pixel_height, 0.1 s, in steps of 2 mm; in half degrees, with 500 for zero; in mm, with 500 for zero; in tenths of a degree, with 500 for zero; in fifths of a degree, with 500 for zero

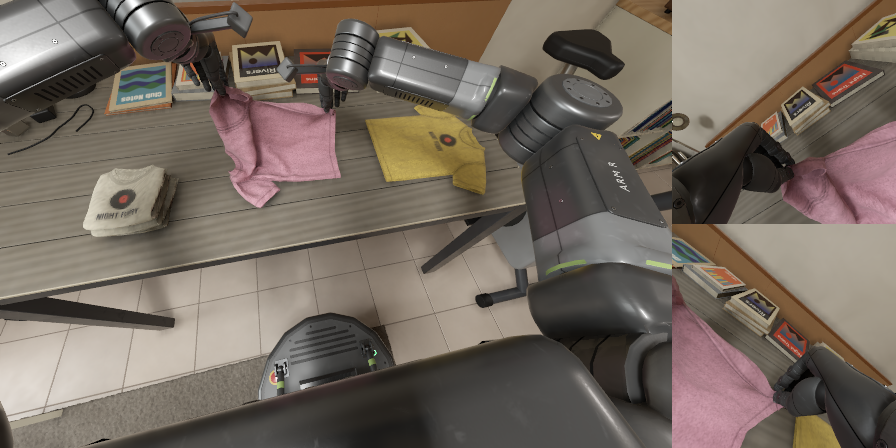R -12 352 524, -4 98 20, -21 -21 96, 0, tips 16 39 125, 21 52 126, 4 48 124, -12 47 122, -28 49 110. L -231 286 477, -5 98 21, 20 21 -96, 0, tips 14 -40 125, 22 -52 126, 2 -49 125, -12 -47 122, -28 -49 110. Base. Head -12 52. Camera 1247, 3 88 47, 100 -4 0

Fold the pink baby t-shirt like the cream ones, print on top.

R324106438496500499500t505539479i498475488m501493496r500501500l500500500 L224088471496500499500t506463480i496524489m503509495r500500500l500500500 B500500500
